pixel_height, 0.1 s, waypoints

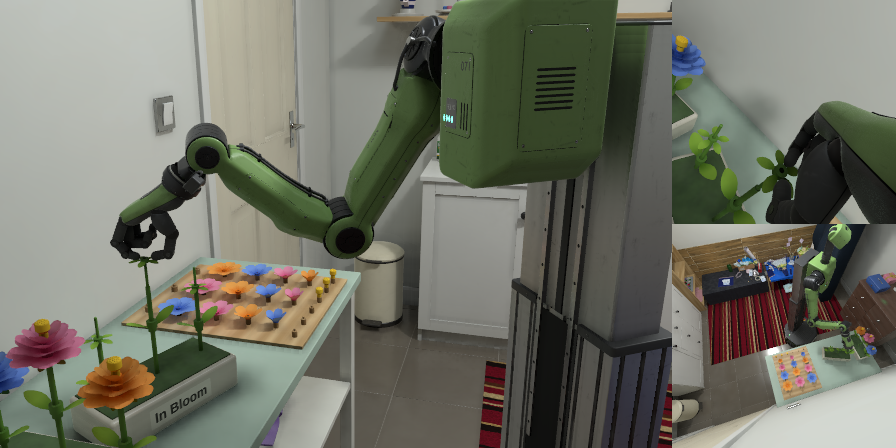R -321 366 952, -5 100 3, -100 -5 2, 8, tips 18 30 106, 18 63 109, 6 43 73, -10 40 65. Base. Camera 643, 0 30 95, 100 1 0

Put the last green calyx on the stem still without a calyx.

R145263272500500500498t500501500i500499500m500500500r500500499 B500500500
